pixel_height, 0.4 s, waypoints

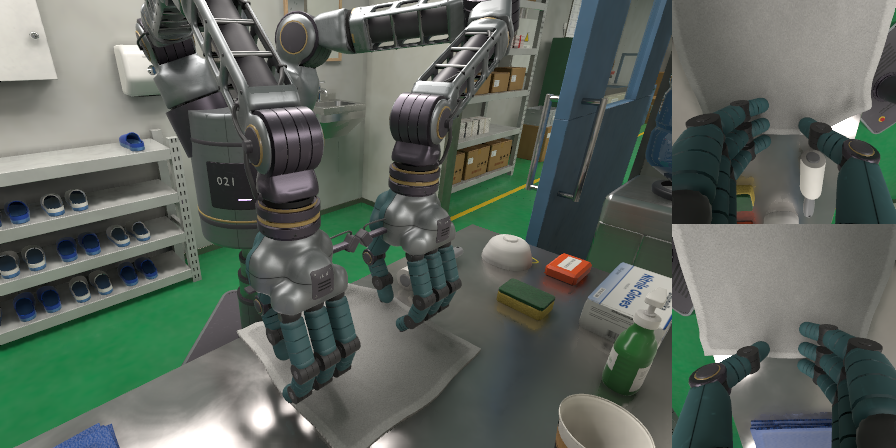R -59 451 465, 1 100 0, 64 0 -77, 50, tips 0 -40 232, 37 38 235, 0 38 234, -37 38 234. L 131 449 621, 0 100 1, -63 -1 78, 50, tips 0 40 231, 37 -38 235, 0 -38 234, -37 -37 235. Camera 493, 0 42 91, 100 -1 0

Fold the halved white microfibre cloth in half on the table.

R296363032500500500501t500500500i500501500m500500500r500500500 L400302037500500500499t500500500i500500500m500500500r500500500
